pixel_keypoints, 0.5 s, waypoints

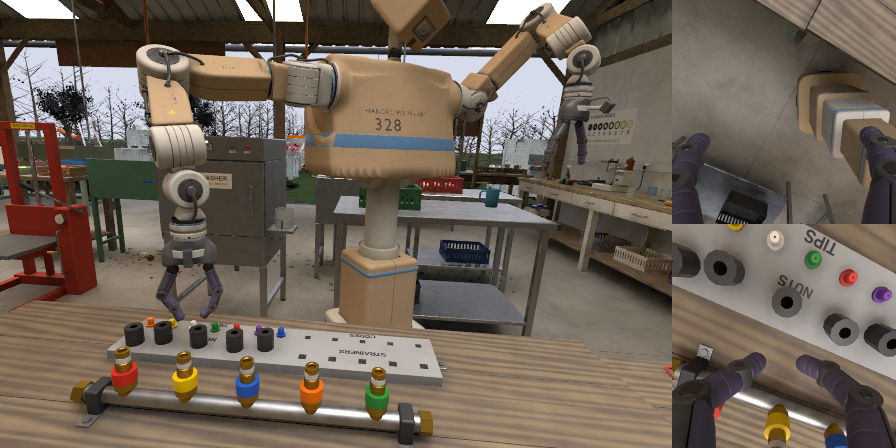R -270 166 642, -4 97 23, 95 -3 30, 26, tips 0 -24 146, 0 18 147. L 601 -170 888, -4 97 23, -90 7 -44, 126, tips 0 75 146, 0 -74 147. Base. Camera 1275, 4 -97 -23

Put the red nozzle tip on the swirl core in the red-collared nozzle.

R396552646389629652407631630t500505500i500500500 L736330500709401500743402500 B500500500
